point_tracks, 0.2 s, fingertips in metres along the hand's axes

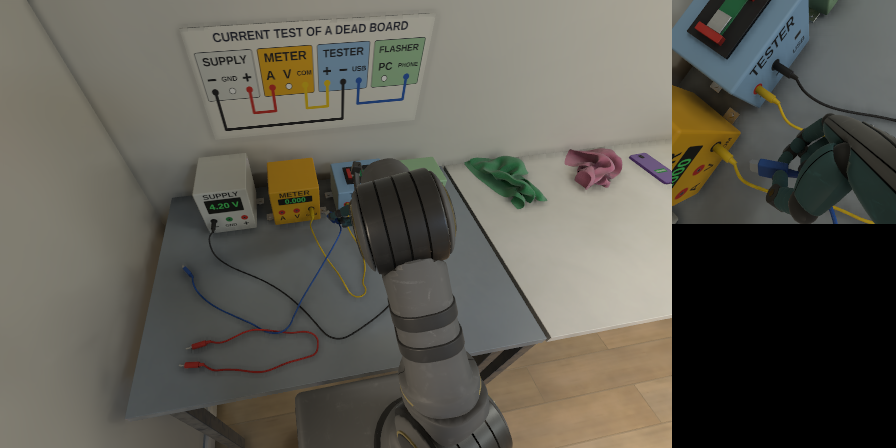R -9 -10 809, -83 16 53, 56 30 77, 0, tips 13 30 91, 16 47 93, 5 38 53. Base. Camera 700, 0 -66 -75
0: (374.9, 210.0, 0.745)
1: (329.3, 217.7, 0.801)
2: (333.8, 220.2, 0.817)
3 thumb: (0.013, 0.030, 0.091)
4 index: (0.016, 0.047, 0.093)
5 middle: (0.005, 0.038, 0.053)
base: (0.000, 0.000, 0.000)

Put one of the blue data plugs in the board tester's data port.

0: (404.8, 216.6, 0.778)
1: (357.3, 213.4, 0.826)
2: (359.8, 218.1, 0.841)
3 thumb: (0.018, 0.053, 0.074)
4 index: (0.021, 0.024, 0.073)
